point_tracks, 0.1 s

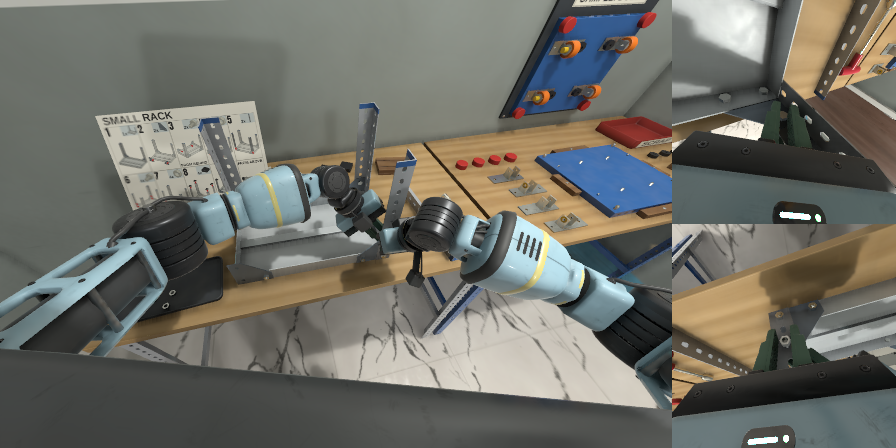R 131 61 611, -17 29 94, -97 10 -21, 18. L 119 31 632, 65 58 50, 76 -55 -35, 12. Base. Head 5 49. Camera 575, 0 -66 -75
0: (410.3, 236.2, 0.498)
1: (395.3, 247.0, 0.615)
2: (380.9, 248.8, 0.607)
10: (352.7, 206.3, 0.573)
11: (386.6, 231.8, 0.627)
12: (376.3, 238.4, 0.638)
base: (0.000, 0.000, 0.000)
head: (0.081, 0.850)

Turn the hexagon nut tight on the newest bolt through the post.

0: (390.5, 239.9, 0.494)
1: (395.7, 244.7, 0.607)
2: (380.9, 249.7, 0.611)
10: (352.5, 206.3, 0.573)
11: (384.5, 233.0, 0.629)
12: (378.1, 237.1, 0.636)
head: (0.082, 0.850)
